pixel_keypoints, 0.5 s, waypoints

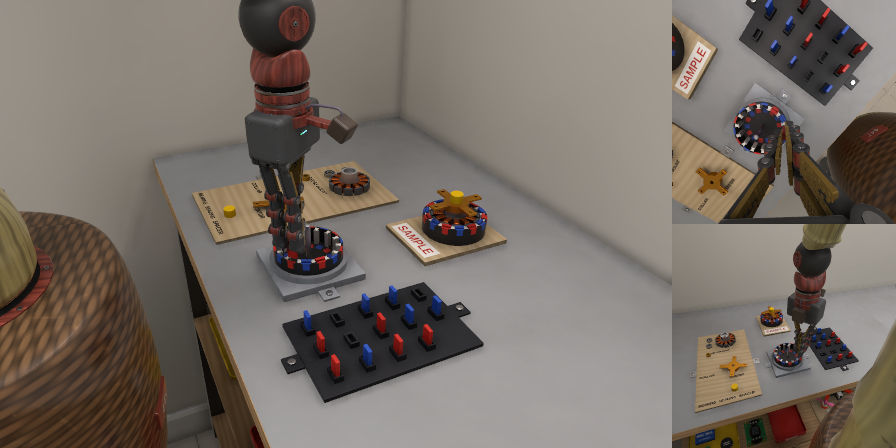R -60 14 743, 1 85 52, -45 47 -76, 4. Camera 471, -1 -86 -51

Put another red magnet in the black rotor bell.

R451399507459516503451526507
